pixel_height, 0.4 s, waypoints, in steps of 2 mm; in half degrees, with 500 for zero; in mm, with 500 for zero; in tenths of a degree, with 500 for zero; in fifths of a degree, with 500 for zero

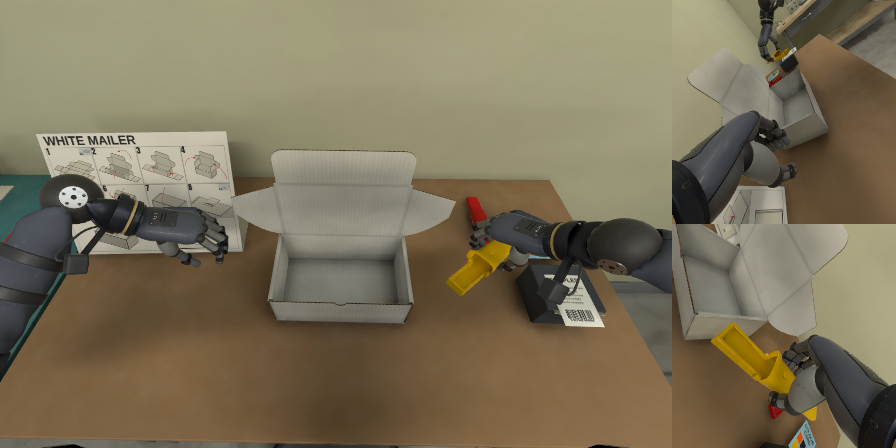R 302 513 326, 6 98 18, -64 -10 77, 40, tips 16 18 124, 21 74 125, 4 73 125, -13 71 122, -28 70 109. L -249 508 312, 16 99 2, -97 16 -16, 30, tips 15 -24 125, 21 -69 125, 4 -69 125, -13 -70 122, -28 -72 109. Base. Head 0 52. Camera 1482, 0 79 62, 100 0 0

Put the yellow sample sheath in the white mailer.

R460256485501539500485t499522495i500488497m500495498r500497499l500501500 L206258487t500500500m500500500r500501500l500500500 B500500500 E501499
